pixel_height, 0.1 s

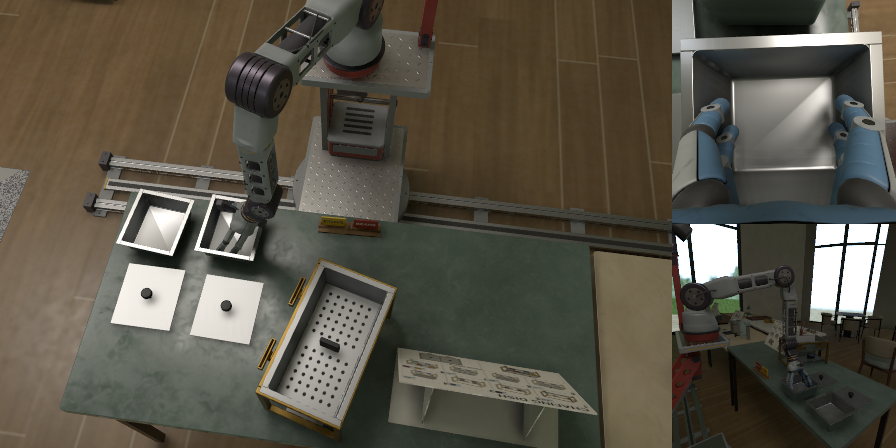R -299 1562 782, -46 88 9, 20 0 98, 119, tips 18 -69 148, 18 66 149, -18 65 150, -18 -67 149. Base. Camera 1607, 0 89 46, 100 0 0

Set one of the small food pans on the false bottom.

R231226087500493500507t500487495i500518493m500522491r500482492 B500500500
